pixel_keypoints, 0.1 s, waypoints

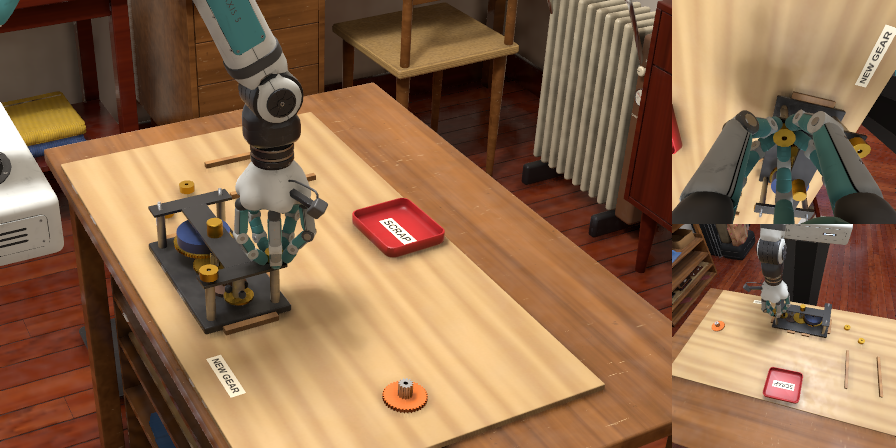R -88 40 1602, -1 85 53, -97 -13 20, 20, tips 0 -17 146, 17 -7 147, 11 14 147, -11 15 146, -17 -4 147. Base. Camera 1748, 1 -85 -53

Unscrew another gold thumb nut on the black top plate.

R436431500453537505423543494t500499500i501499500m501500501r499500500l499500501 B500500500
